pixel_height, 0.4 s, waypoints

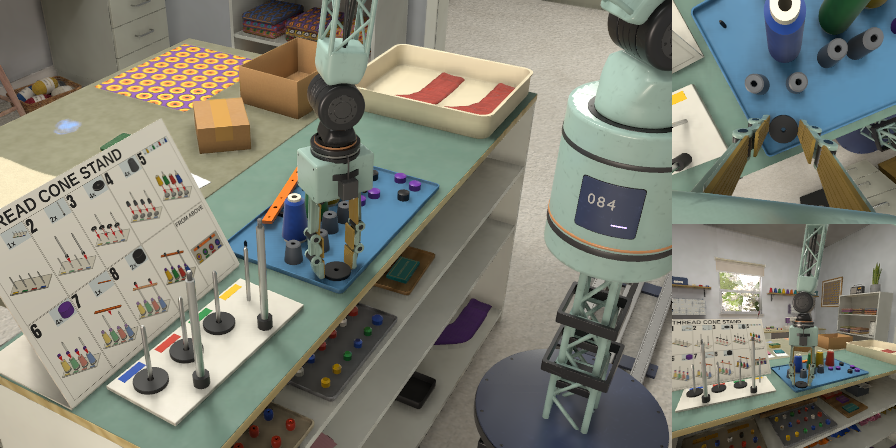R 4 901 1270, 0 100 0, 89 0 47, 57. Base. Camera 931, 0 54 84, 100 -1 0

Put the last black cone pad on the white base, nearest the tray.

R328235089500496500494 B500500500
